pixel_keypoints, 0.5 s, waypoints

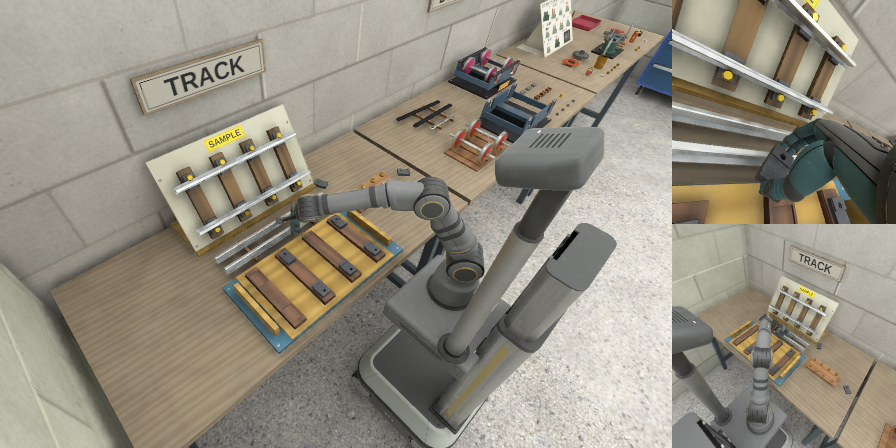R -132 2 1201, -18 66 72, -15 -75 65, 43, tips 13 11 105, 18 66 105, 3 67 105. Base. Camera 969, 4 -67 -74

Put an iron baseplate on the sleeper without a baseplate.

R431508417434558425426543413t502526494i500483497m500490498 B500500500
